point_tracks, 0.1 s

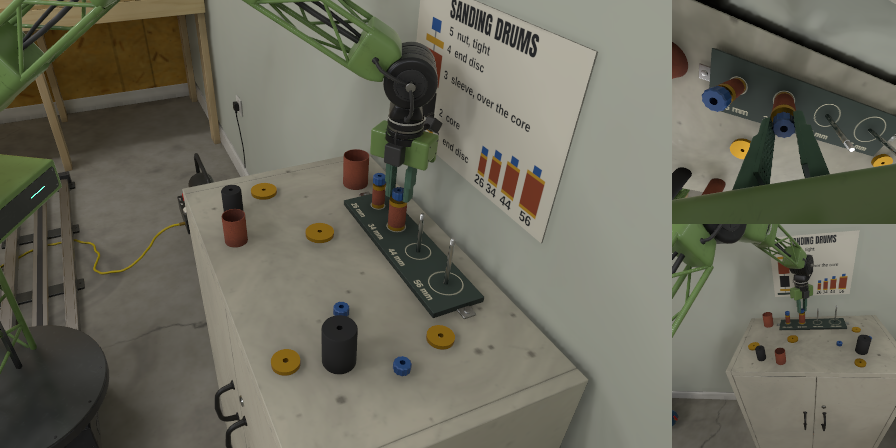R 119 -50 1050, -1 81 59, 84 32 -43, 25. Base. Camera 656, 1 -81 -59
0: (403.1, 140.4, 0.979)
1: (387.3, 193.3, 1.059)
2: (408.5, 200.5, 1.040)
base: (0.000, 0.000, 0.000)

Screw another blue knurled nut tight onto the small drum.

0: (403.1, 140.3, 0.979)
1: (389.7, 193.8, 1.058)
2: (406.1, 199.9, 1.041)
